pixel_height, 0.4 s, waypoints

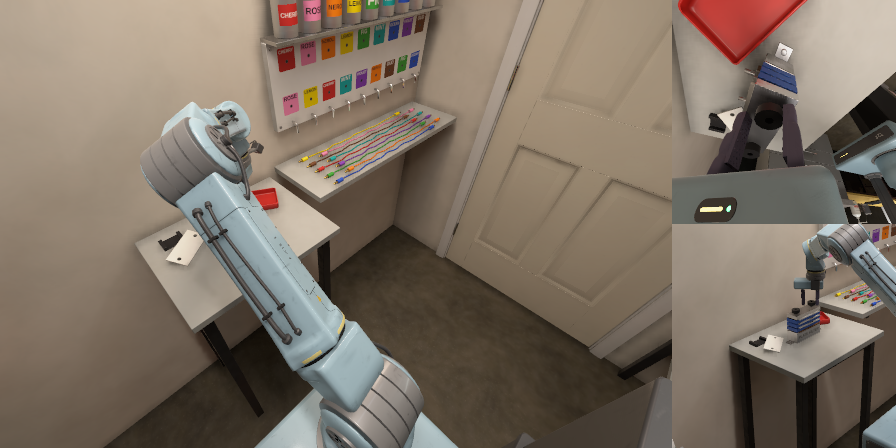R -246 511 655, 0 100 0, 99 0 -15, 38. Base. Camera 634, 0 69 72, 100 0 0

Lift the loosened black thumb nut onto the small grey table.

R244191123500500500462 B500500500
